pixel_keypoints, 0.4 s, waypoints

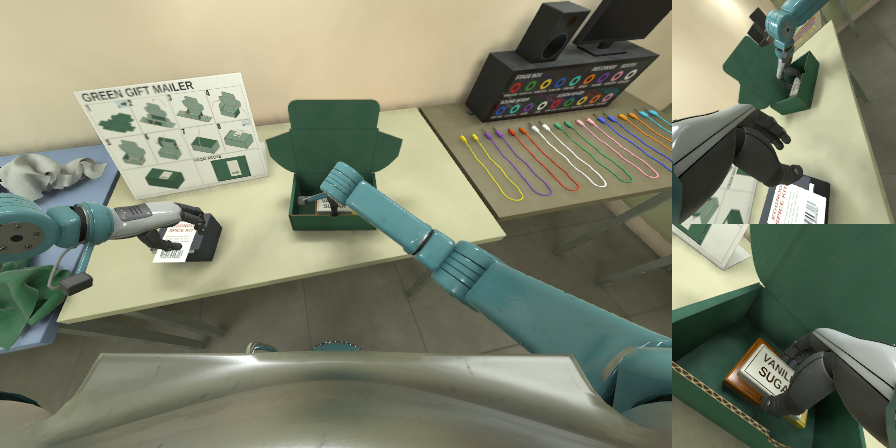R -4 -62 670, 0 54 84, 0 -84 54, 57, tips 16 9 124, 21 81 125, 4 82 125. L -315 28 476, 0 42 91, -70 64 -30, 37, tips 15 -21 124, 21 -73 125, 4 -73 125. Base. Head 0 57. Camera 566, 0 -54 -84

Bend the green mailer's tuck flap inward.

R498424500498486495498451505t500494500i500507500m500507500 L309478500339534498365504502t500501500i500499500
